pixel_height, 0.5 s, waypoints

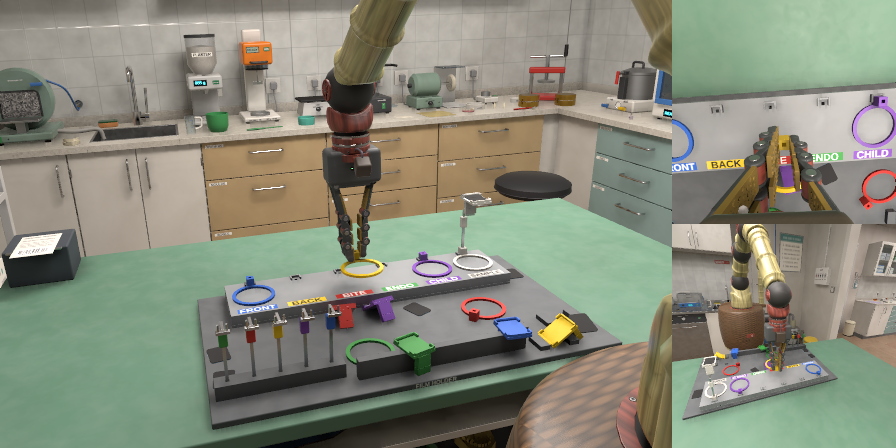R 21 385 955, 1 100 -1, 97 -1 24, 12. Base. Camera 483, -1 34 94, 100 3 0

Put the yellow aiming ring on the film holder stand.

R294257076500497501497 B500500500
